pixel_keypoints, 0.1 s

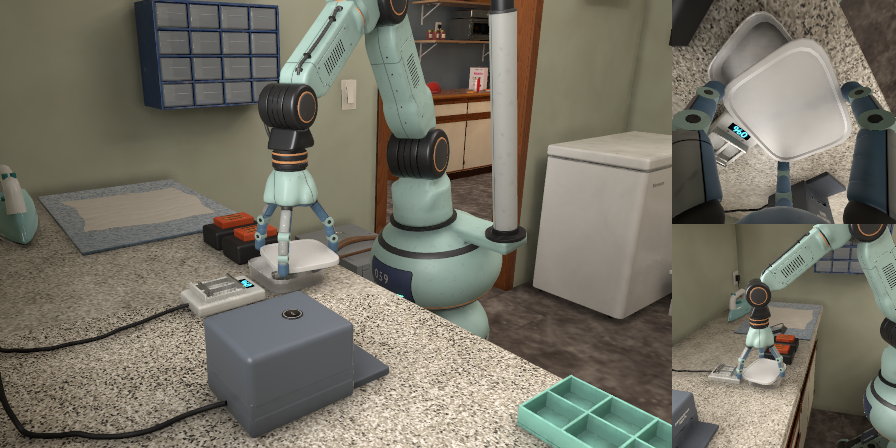R -76 48 956, 1 95 30, 81 17 -56, 139, tips 0 -78 148, 66 38 148, -68 38 147. Camera 399, 0 -95 -30

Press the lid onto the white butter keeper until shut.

R445443520415530507482551534t500506502i493496502m509494503
